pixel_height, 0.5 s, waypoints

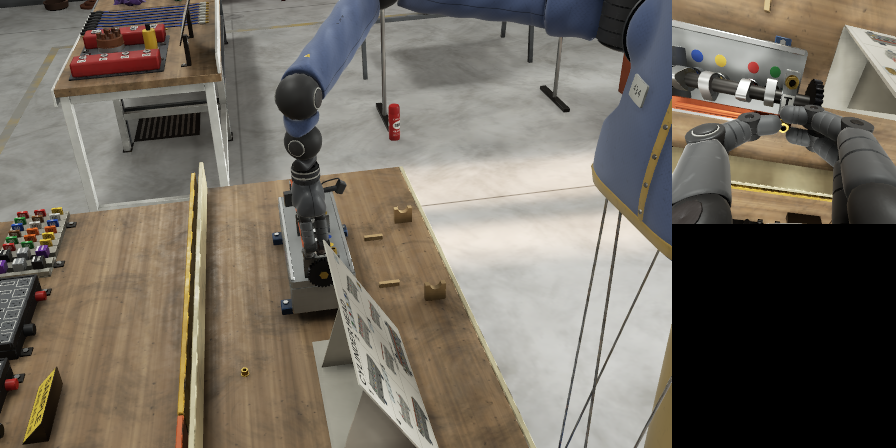R -102 903 1361, -1 100 1, 27 1 -96, 1, tips 0 -15 159, 15 5 157, -15 13 160. Base. Camera 1081, -3 52 85, 100 5 0

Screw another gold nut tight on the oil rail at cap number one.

R310251177499610501499t500508496i500502501m500490495 B500500500
